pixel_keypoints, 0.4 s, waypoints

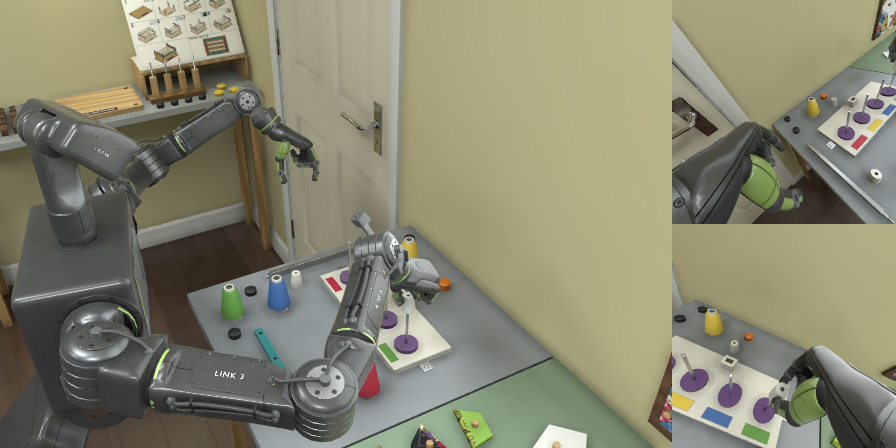R 143 144 1286, -8 67 74, 92 -24 32, 9, tips 15 30 124, 15 64 125, 7 45 63, -10 43 56, -22 42 51. L -90 -115 1604, 7 96 26, -99 10 -10, 40, tips 15 -9 124, 15 -85 125, 6 -44 74, -10 -40 66, -22 -39 60. Base. Camera 978, -3 -84 -55

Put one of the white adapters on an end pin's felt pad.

R582568513567625513576621510t501509497i501490497m500500500r500500500l500500500 L458356500449431500476427500t500500500i500500500m500500501r500500500l500499500 B500500500
